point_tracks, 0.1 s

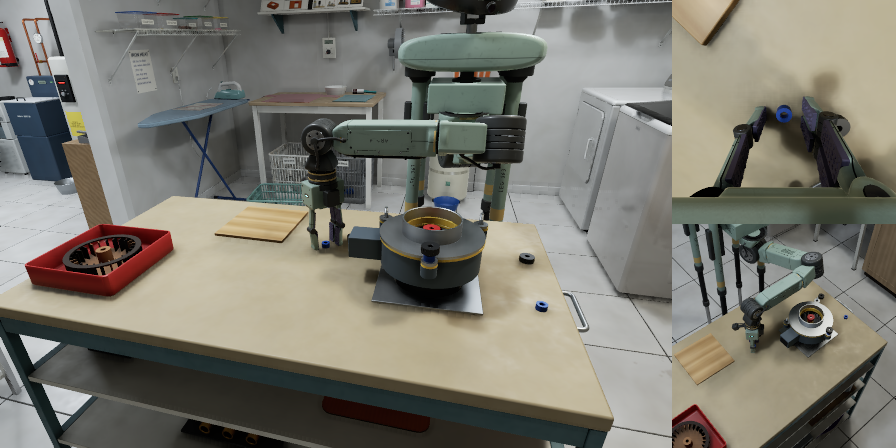R -25 36 958, 3 91 42, 85 -25 46, 45. Base. Camera 456, -3 -91 -42
0: (322.2, 190.9, 0.908)
1: (312.5, 241.6, 0.943)
2: (336.0, 234.4, 0.973)
base: (0.000, 0.000, 0.000)

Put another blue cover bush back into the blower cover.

0: (322.6, 190.8, 0.907)
1: (319.4, 239.4, 0.952)
2: (329.5, 236.3, 0.965)
